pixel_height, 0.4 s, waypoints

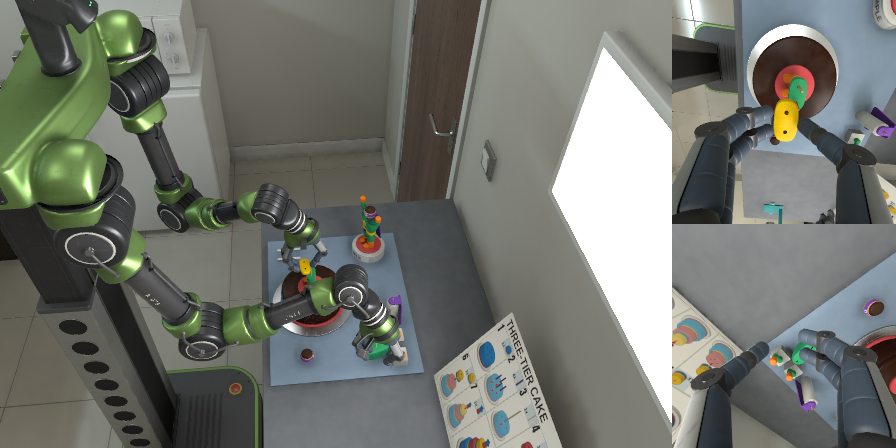R 92 1195 720, 0 100 1, -89 0 45, 32, tips 0 -25 146, 12 24 147, -12 24 147. L -88 1162 974, -1 100 0, 99 1 13, 25, tips 0 23 145, 12 -20 146, -12 -18 147. Base. Camera 1370, 0 72 69, 100 0 0

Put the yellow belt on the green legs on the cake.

R377355175500500500501t500500500i500500500m500499500 L302264203499503500497t500498500i500500500m500501500 B500500500
